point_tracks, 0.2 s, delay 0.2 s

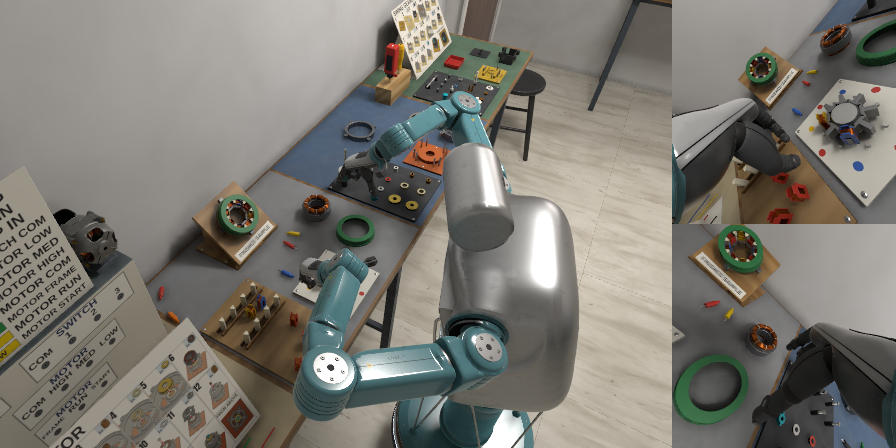R 59 -108 1420, 0 70 71, -87 -36 35, 72, tips 16 -12 123, 15 106 124, 6 43 74. L -50 163 1211, -4 67 74, 74 52 -43, 13, tips 15 -27 124, 15 -67 126, 7 -43 74. Base. Camera 1062, 0 -70 -71
0: (356.4, 153.2, 1.334)
1: (369.1, 191.4, 1.403)
2: (341.6, 181.0, 1.436)
3: (0.016, -0.012, 0.123)
4: (0.015, 0.106, 0.124)
5: (0.006, 0.043, 0.074)
10: (315.2, 258.8, 1.122)
11: (319.6, 292.3, 1.203)
12: (310.1, 284.6, 1.218)
13: (0.015, -0.027, 0.124)
14: (0.015, -0.067, 0.126)
15: (0.007, -0.043, 0.074)
base: (0.000, 0.000, 0.000)

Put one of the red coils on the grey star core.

0: (356.4, 153.2, 1.334)
1: (369.1, 191.3, 1.403)
2: (341.5, 181.0, 1.436)
4: (0.015, 0.107, 0.123)
10: (290.3, 271.8, 1.096)
11: (299.6, 304.4, 1.178)
12: (286.6, 301.2, 1.184)
14: (0.015, -0.066, 0.126)
15: (0.007, -0.044, 0.074)
